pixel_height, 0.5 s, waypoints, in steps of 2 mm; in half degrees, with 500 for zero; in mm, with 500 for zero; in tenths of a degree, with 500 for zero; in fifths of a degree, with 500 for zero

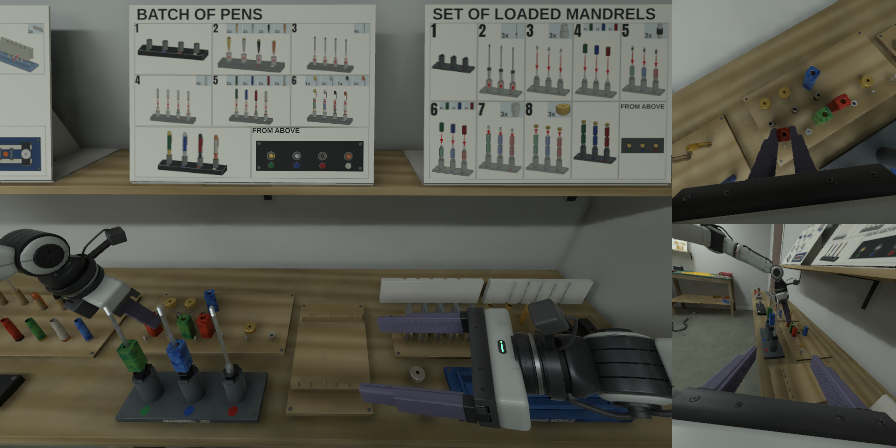R 60 367 259, -89 34 29, 31 0 95, 100. L -394 494 433, 15 93 34, 92 0 -40, 21. Base. Head 4 31. Camera 1367, 0 52 86, 100 0 0

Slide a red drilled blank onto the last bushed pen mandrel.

R379354500 L163289507499470500490
